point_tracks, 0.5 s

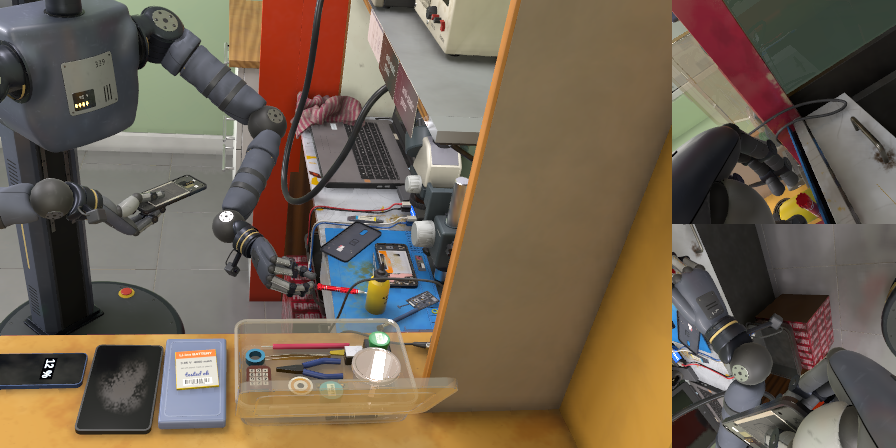R -355 -47 1447, 68 -48 56, 13 83 54, 1, tips 15 37 124, 21 53 125, 4 53 126, -12 51 120, -27 49 109. L -58 120 1499, 97 24 5, 9 -54 84, 24, tips 15 -27 124, 23 -66 126, 6 -66 126, -10 -40 66, -21 -39 60. Camera 1711, 10 -83 -55
0: (108.4, 228.1, 1.380)
1: (157.7, 195.0, 1.441)
2: (160.5, 204.0, 1.453)
3: (0.015, 0.037, 0.124)
4: (0.021, 0.053, 0.125)
5: (0.004, 0.053, 0.126)
6: (-0.012, 0.051, 0.120)
7: (-0.027, 0.049, 0.109)
10: (251.3, 266.9, 1.493)
11: (308.6, 274.0, 1.517)
12: (306.1, 286.8, 1.481)
13: (0.015, -0.027, 0.124)
14: (0.023, -0.066, 0.126)
15: (0.006, -0.066, 0.126)
16: (-0.010, -0.040, 0.066)
17: (-0.021, -0.039, 0.060)

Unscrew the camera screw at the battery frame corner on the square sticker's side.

0: (108.4, 228.0, 1.380)
1: (157.8, 195.2, 1.442)
2: (160.4, 203.5, 1.452)
3: (0.019, 0.066, 0.110)
4: (0.019, 0.033, 0.116)
5: (0.005, 0.048, 0.123)
6: (-0.012, 0.049, 0.119)
10: (251.4, 274.9, 1.499)
11: (309.3, 277.8, 1.517)
12: (306.8, 290.5, 1.481)
13: (0.015, -0.028, 0.124)
14: (0.024, -0.067, 0.125)
15: (0.006, -0.067, 0.125)
